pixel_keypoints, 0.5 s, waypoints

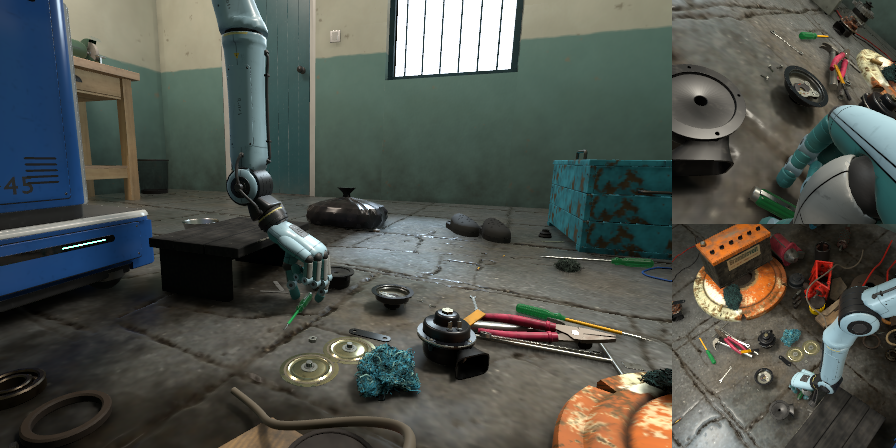R -62 151 789, -2 98 17, 96 6 -26, 18, tips 18 30 148, 18 81 149, 7 52 89, -12 48 79, -25 46 71. Camera 308, 1 -98 -17

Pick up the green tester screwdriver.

R471523500465602499477605502t500507500i500495500m500500500r500500500l500500500
